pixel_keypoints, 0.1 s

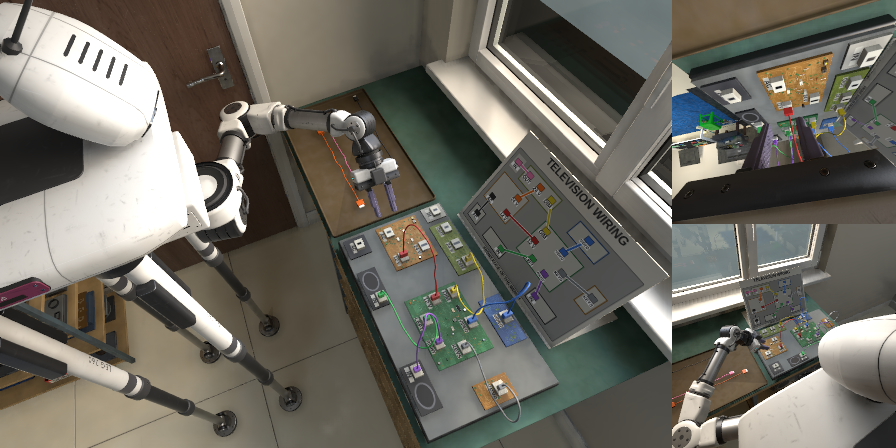R 129 -38 1053, 32 91 26, 93 -35 10, 33. Base. Camera 1006, -11 -54 -83

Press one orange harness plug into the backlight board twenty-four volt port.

R525395526529464525547454525 B500500500
